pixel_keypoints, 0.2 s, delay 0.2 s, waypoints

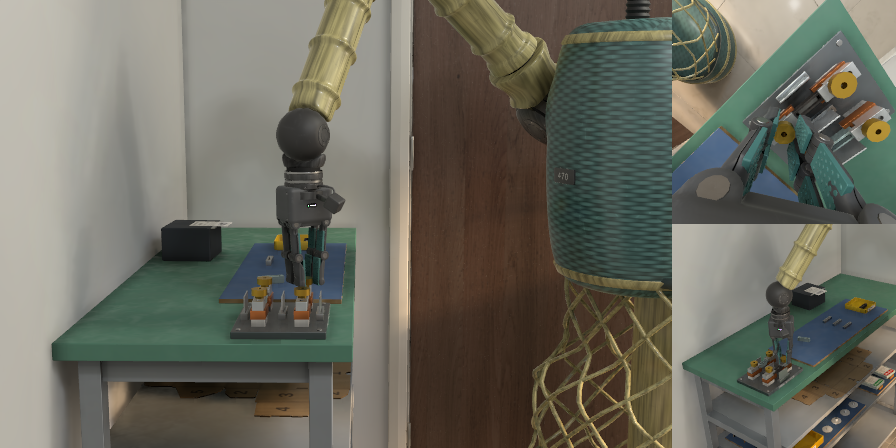R -52 82 1517, 1 99 16, -87 9 -48, 22. Camera 394, 0 -99 -16

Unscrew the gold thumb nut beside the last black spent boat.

R467467501469570505467576496
